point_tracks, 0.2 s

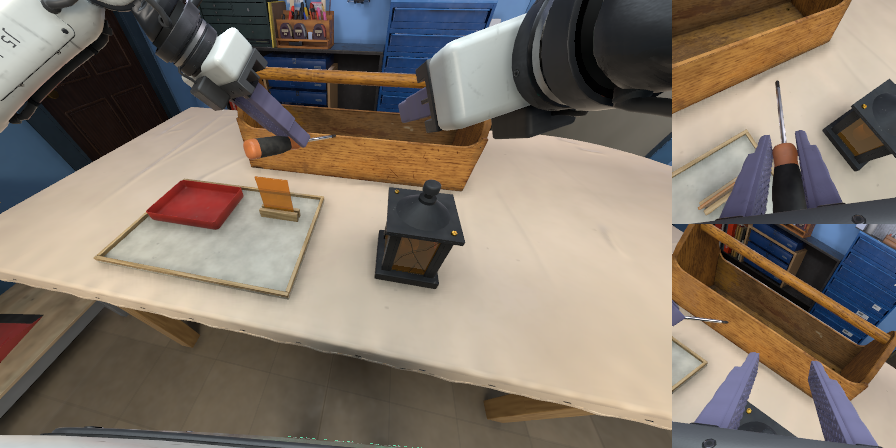R 122 -153 281, -4 -33 94, 95 -31 -7, 56. L -74 -156 405, 56 33 77, 73 26 -64, 26. Base. Camera 416, 0 -69 -72
0: (504.0, 71.8, 0.168)
1: (402.8, 111.5, 0.284)
2: (461.7, 90.5, 0.279)
10: (234.8, 83.6, 0.314)
11: (302.5, 137.0, 0.391)
12: (286.8, 136.6, 0.420)
base: (0.000, 0.000, 0.000)

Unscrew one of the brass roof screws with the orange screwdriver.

0: (447.7, 67.9, 0.176)
1: (377.0, 105.9, 0.294)
2: (435.3, 84.7, 0.284)
10: (273.4, 64.0, 0.306)
11: (324.5, 122.1, 0.400)
12: (315.5, 123.6, 0.411)
